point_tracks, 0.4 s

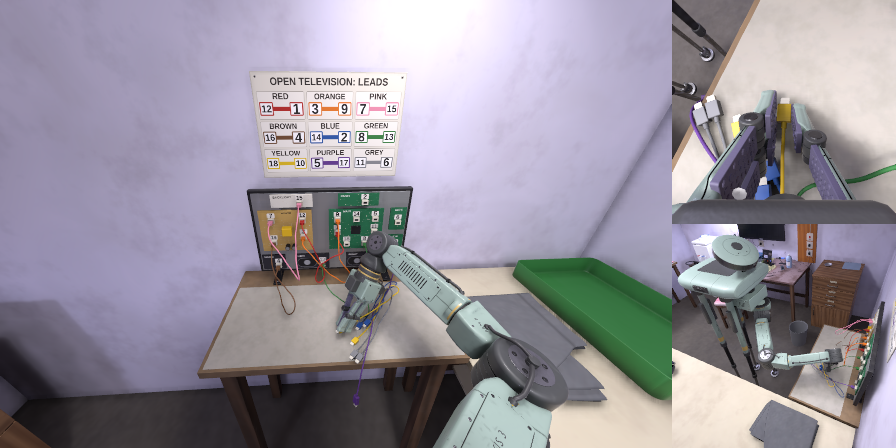R 21 280 633, -44 90 4, -48 -27 84, 13. Base. Head -3 27. Camera 563, 0 -89 -45
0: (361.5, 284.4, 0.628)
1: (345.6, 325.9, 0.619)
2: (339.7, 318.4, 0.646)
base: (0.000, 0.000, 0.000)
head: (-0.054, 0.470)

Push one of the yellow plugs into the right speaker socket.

0: (363.0, 275.5, 0.616)
1: (345.7, 316.2, 0.612)
2: (342.0, 311.8, 0.629)
